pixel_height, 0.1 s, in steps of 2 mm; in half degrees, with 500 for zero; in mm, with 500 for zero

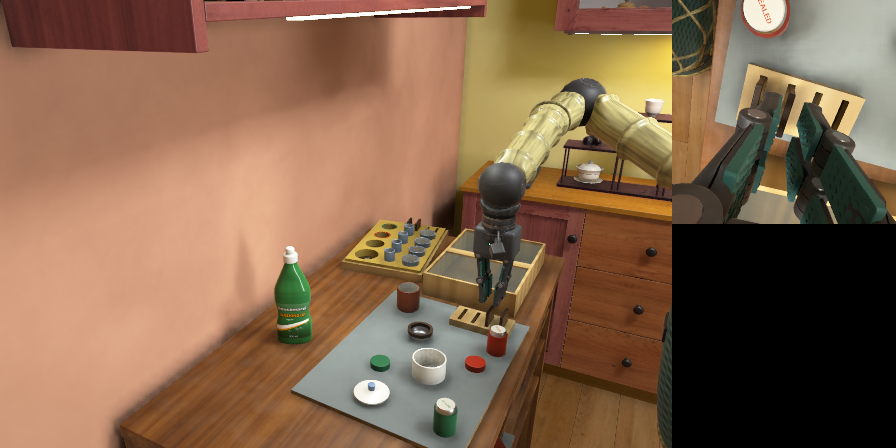R 311 560 977, 1 100 -1, -85 1 53, 16. Camera 1408, -1 38 92, 100 2 0

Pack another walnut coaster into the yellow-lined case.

R491292423
